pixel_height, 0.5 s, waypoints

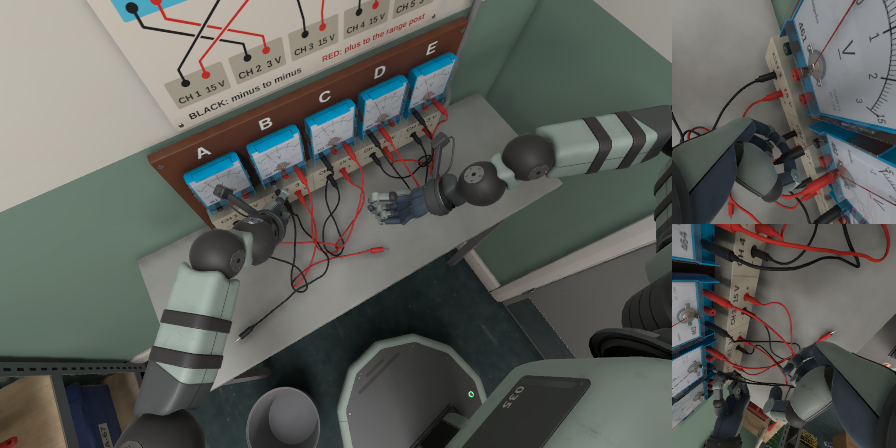R 53 588 276, -100 4 -3, 4 100 5, 11, tips 14 23 91, 14 56 91, 5 36 62, -8 34 55. L -107 626 310, 36 31 88, 34 -92 19, 2, tips 15 -28 90, 17 -47 92, 6 -38 52, -9 -36 46. Base. Camera 762, -1 93 38, 100 1 0

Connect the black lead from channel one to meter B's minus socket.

R366204175500500500501t499500500i500501500m500500500r500500501 L284195134501500498498t502493497i500507496m500500500r500500500 B500500500
